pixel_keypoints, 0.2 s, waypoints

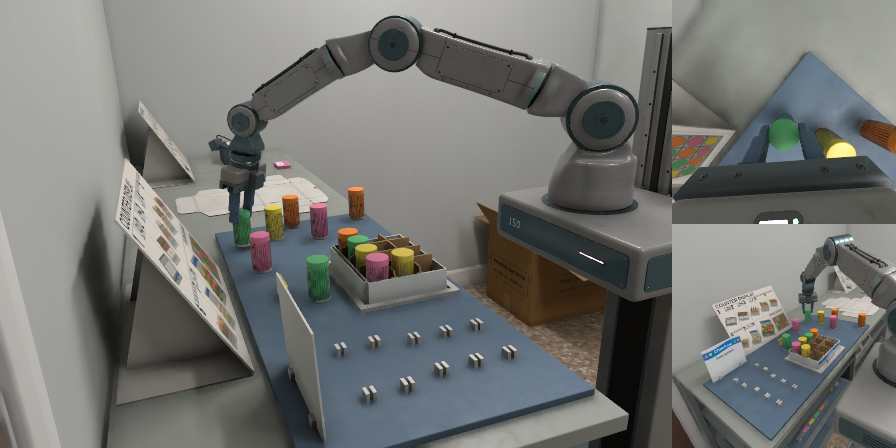R -218 -21 1257, -14 91 40, 46 -30 84, 40. Camera 467, -5 -95 -32

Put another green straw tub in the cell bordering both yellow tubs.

R409382483400463486413453482
